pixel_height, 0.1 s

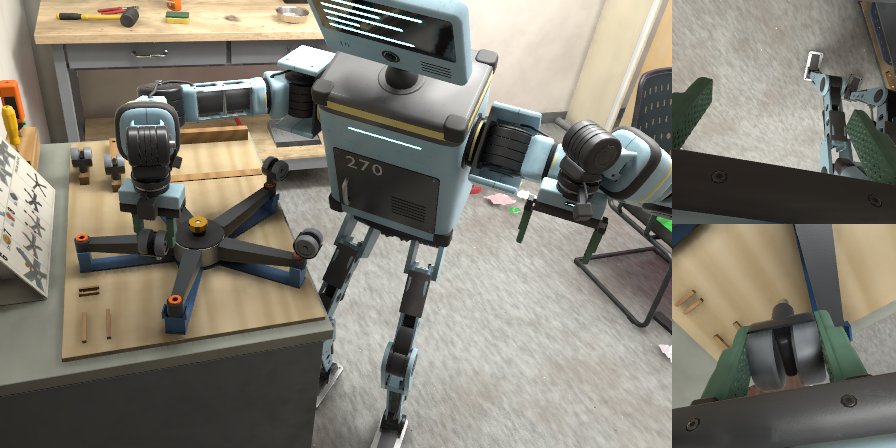R -283 754 960, -1 100 1, 100 1 -5, 48. L 466 655 900, 0 100 0, -91 0 42, 110. Base. Camera 930, 5 58 81, 100 -9 0

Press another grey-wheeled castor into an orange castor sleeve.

R155237176500500500490 L552244275500500500500 B526526513
